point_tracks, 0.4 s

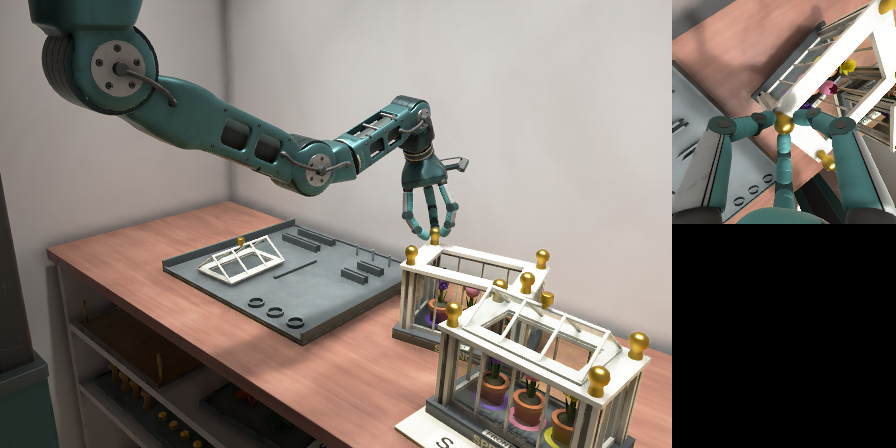R 199 14 1124, 20 98 6, -24 10 -96, 24, tips 0 -20 151, 18 10 152, -18 10 153. Base. Camera 573, 2 -94 -34
0: (422.3, 171.4, 1.118)
1: (434.2, 228.4, 1.146)
2: (432.6, 231.0, 1.103)
3: (0.000, -0.020, 0.151)
4: (0.018, 0.010, 0.152)
5: (-0.018, 0.010, 0.153)
base: (0.000, 0.000, 0.000)

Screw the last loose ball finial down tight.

0: (417.2, 173.4, 1.102)
1: (429.1, 228.5, 1.145)
2: (437.3, 231.4, 1.102)
3: (0.000, -0.019, 0.151)
4: (0.018, 0.011, 0.152)
5: (-0.017, 0.011, 0.153)
